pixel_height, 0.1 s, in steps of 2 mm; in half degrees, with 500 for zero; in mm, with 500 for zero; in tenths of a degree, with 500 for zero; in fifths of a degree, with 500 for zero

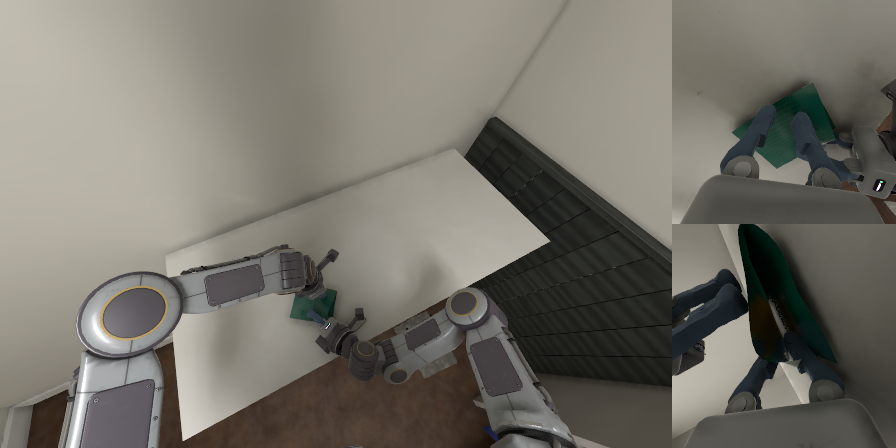R -62 665 88, -70 42 58, 32 91 -27, 1. L -47 637 154, 18 98 3, 51 -7 -86, 19. Base. Head -6 60. Camera 1602, 0 87 50, 100 0 0

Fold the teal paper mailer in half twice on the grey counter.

R313314468500500500499 L319289483503530494500 B500500500 E499500
